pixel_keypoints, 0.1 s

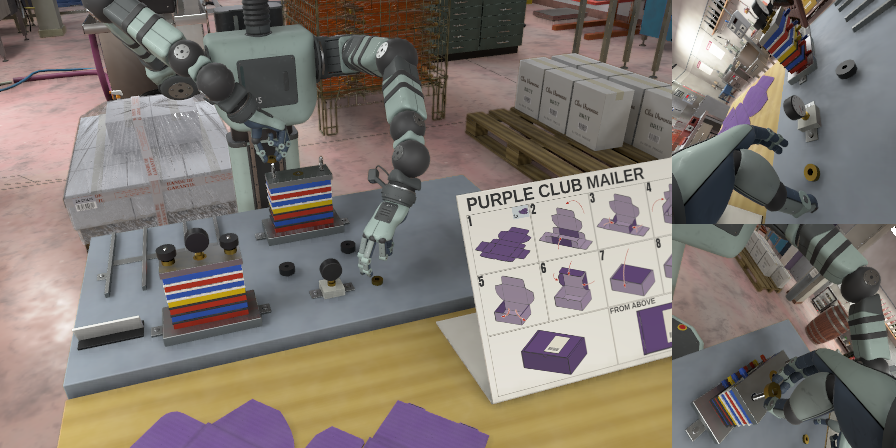R -136 -144 1188, 5 86 50, 90 -25 36, 15, tips 12 24 105, 20 53 106, 5 51 106, -8 36 47. L 80 69 1078, 5 87 50, 59 -42 69, 66, tips 12 0 104, 20 -79 106, 5 -79 105, -8 -34 55. Base. Camera 648, -4 -87 -49

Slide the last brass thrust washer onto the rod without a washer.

R429315502431399503440396499t501508498i499495499m500496498r500500500 L539479506550547501529573510t500491500i500508500m500508500r500500500 B500500500
